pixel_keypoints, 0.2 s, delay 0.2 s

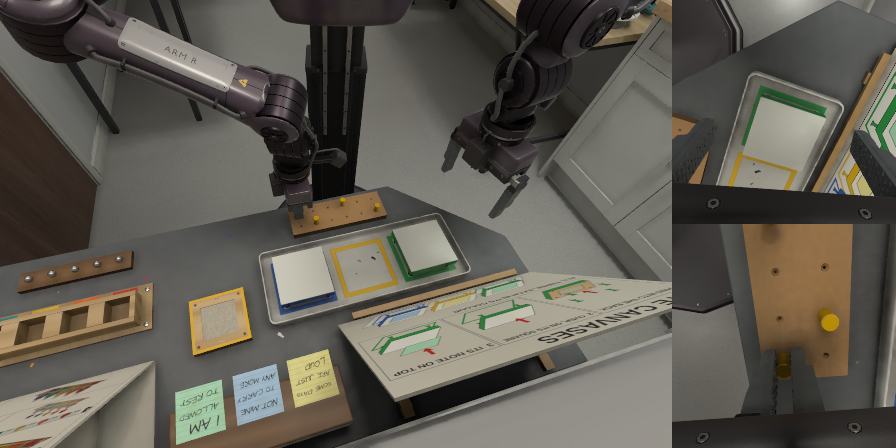R -83 -29 729, -3 56 83, 27 80 -54, 10. L 237 -65 589, -2 57 82, 51 72 -48, 110. Base. Camera 1415, 2 -56 -83

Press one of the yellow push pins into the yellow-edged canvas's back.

R456410472459464472461476479 L662363500 B500500500
